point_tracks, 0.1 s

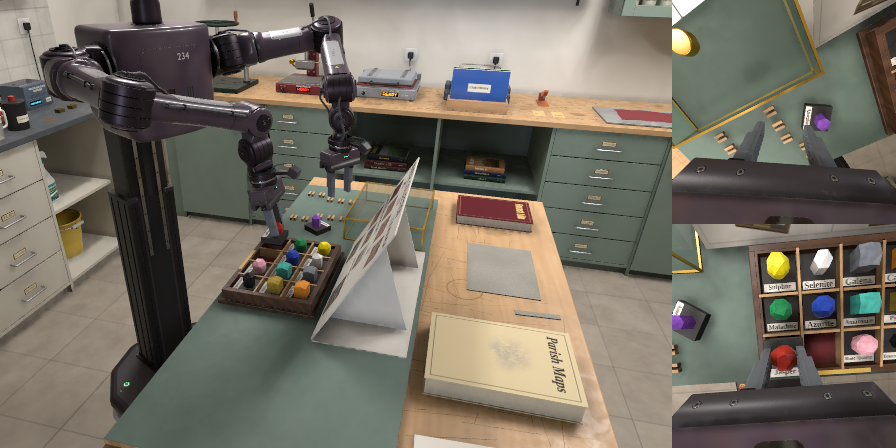R -150 10 1257, 19 90 40, -23 43 -87, 31. L 10 -97 1413, -2 89 45, -74 29 -61, 50. Base. Camera 673, 2 -89 -45
0: (263.9, 182.6, 1.209)
1: (279.1, 222.4, 1.279)
2: (272.3, 231.3, 1.235)
10: (339.4, 148.4, 1.359)
11: (329.1, 192.0, 1.391)
12: (347.3, 185.9, 1.434)
base: (0.000, 0.000, 0.000)

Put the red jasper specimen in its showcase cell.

0: (264.1, 184.0, 1.211)
1: (277.2, 226.2, 1.268)
2: (274.6, 229.7, 1.250)
